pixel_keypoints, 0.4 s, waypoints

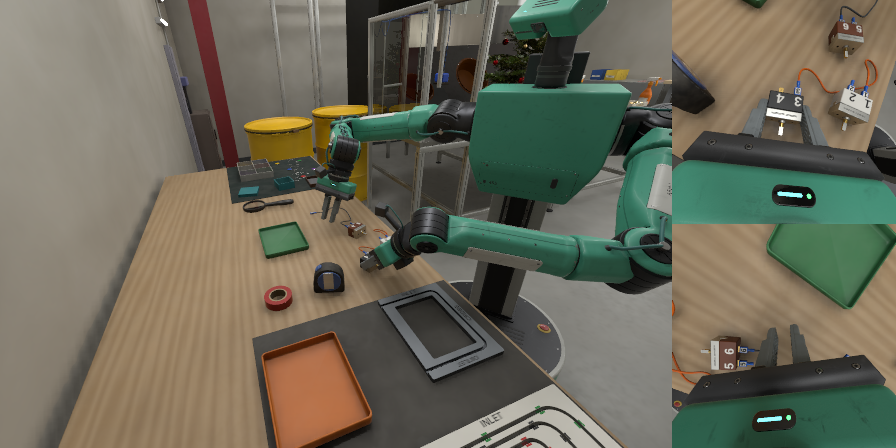R -23 -22 928, -24 92 32, -87 -35 34, 18. L 94 93 765, -43 39 82, 75 -35 56, 45. Camera 479, -4 -87 -48

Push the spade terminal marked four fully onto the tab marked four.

R488424553485480552479474565 L564530501542546496529559505
